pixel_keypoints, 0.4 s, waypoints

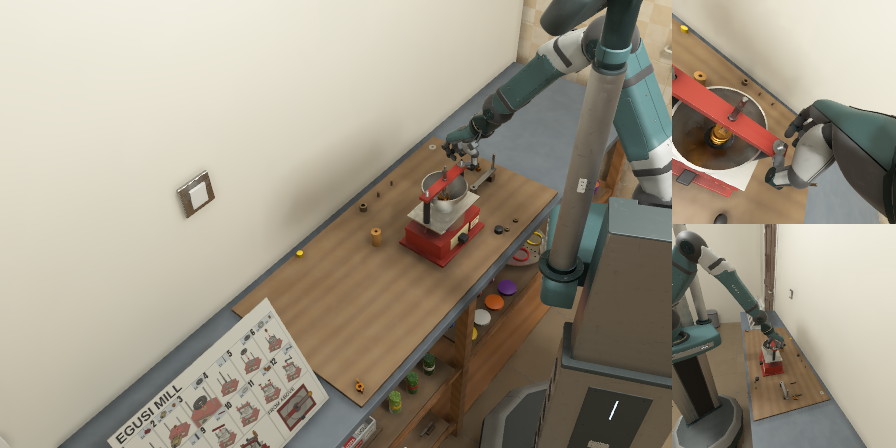R 333 -158 1751, 17 75 64, -64 -42 65, 19, tips 17 23 106, 17 70 107, 6 44 74. Base. Camera 1378, -8 -70 -71

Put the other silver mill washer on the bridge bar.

R626338502632399504623392501t500500500i500501500m500500499 B500500500
